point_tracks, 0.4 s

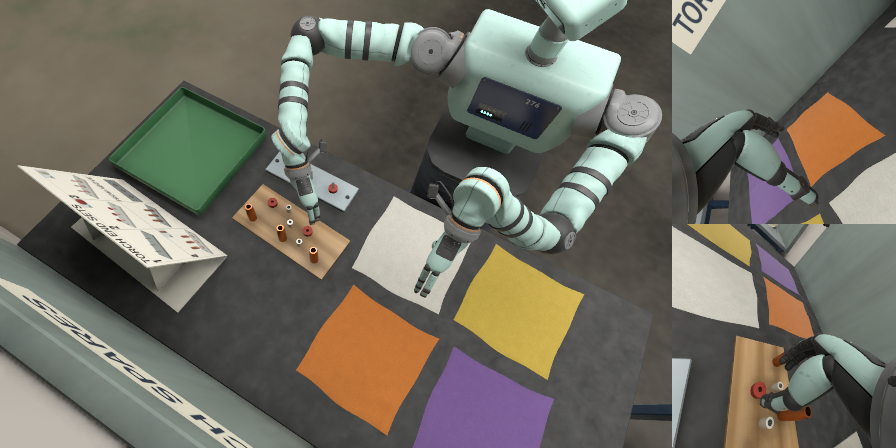R -65 -39 1031, -1 42 91, 29 87 -40, 46, tips 12 10 105, 17 69 105, 4 69 106. L 191 94 800, -2 42 91, 47 -79 38, 81, tips 13 10 103, 18 -89 104, 3 -89 105. Base. Camera 1028, 2 -42 -91
0: (307.7, 185.2, 0.923)
1: (306.9, 197.7, 1.045)
2: (313.6, 219.1, 1.018)
3: (0.012, 0.010, 0.105)
4: (0.017, 0.069, 0.105)
5: (0.004, 0.069, 0.106)
10: (443.9, 247.1, 0.691)
11: (437.3, 248.6, 0.819)
12: (418.6, 289.8, 0.781)
13: (0.013, 0.010, 0.103)
14: (0.018, -0.089, 0.104)
15: (0.003, -0.089, 0.105)
base: (0.000, 0.000, 0.000)

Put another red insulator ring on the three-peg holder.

0: (303.9, 203.6, 0.964)
1: (303.2, 213.7, 1.086)
2: (309.5, 234.7, 1.059)
5: (0.003, 0.068, 0.105)
10: (443.9, 247.2, 0.692)
11: (437.3, 248.6, 0.820)
12: (418.5, 289.8, 0.781)
